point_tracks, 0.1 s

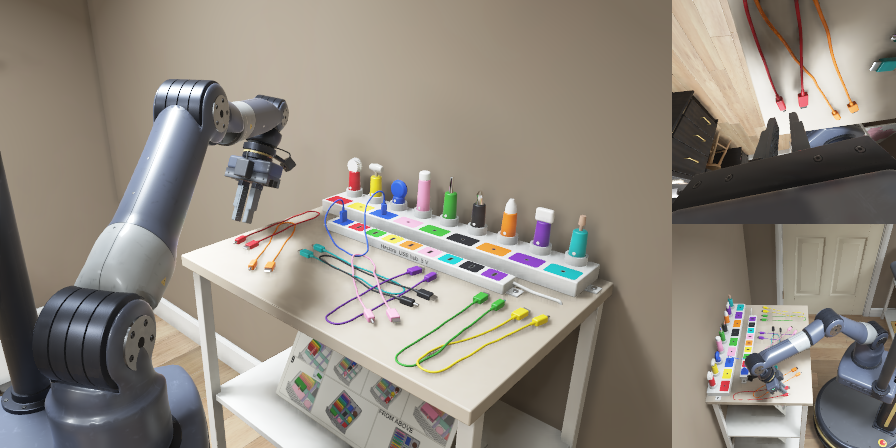R -194 -16 1189, -24 97 -5, 86 19 -48, 18. Base. Camera 481, 0 -93 -37
0: (255.8, 159.9, 1.195)
1: (234.6, 213.8, 1.198)
2: (248.7, 217.1, 1.179)
base: (0.000, 0.000, 0.000)

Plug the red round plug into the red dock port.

0: (255.3, 160.2, 1.195)
1: (234.6, 214.3, 1.198)
2: (248.9, 217.4, 1.180)
